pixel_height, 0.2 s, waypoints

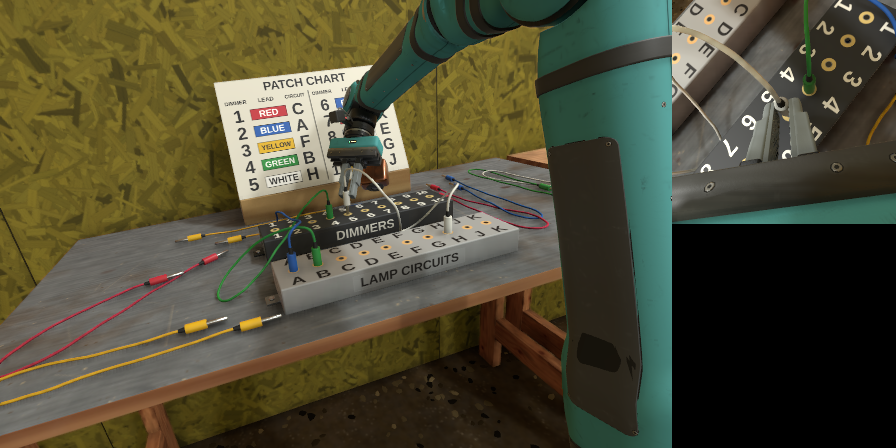R 1 221 742, -26 74 -62, -92 0 39, 12. Camera 312, -4 36 93, 99 11 0

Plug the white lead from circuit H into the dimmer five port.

R348194083500500500488
